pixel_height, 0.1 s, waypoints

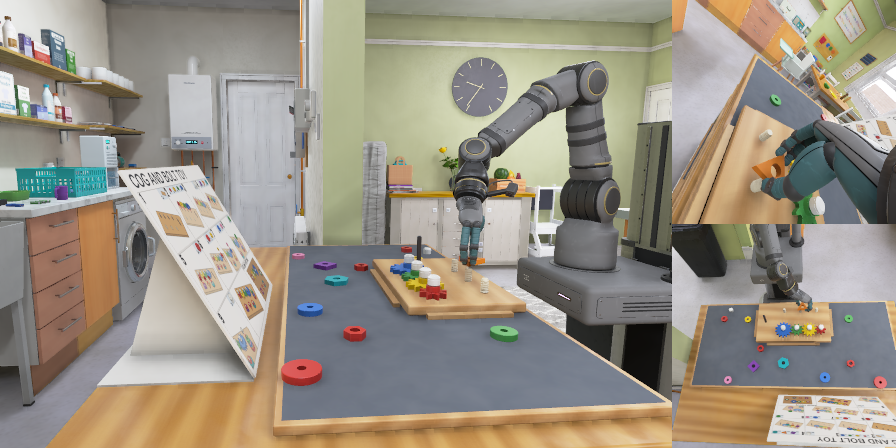R 256 182 826, 0 100 -1, -38 -1 -93, 29, tips 13 15 105, 18 58 105, 3 56 106. Base. Camera 265, 0 14 99, 100 -1 0

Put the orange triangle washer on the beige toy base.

R469257080501502500486t499506499i499496499m501496499 B500500500
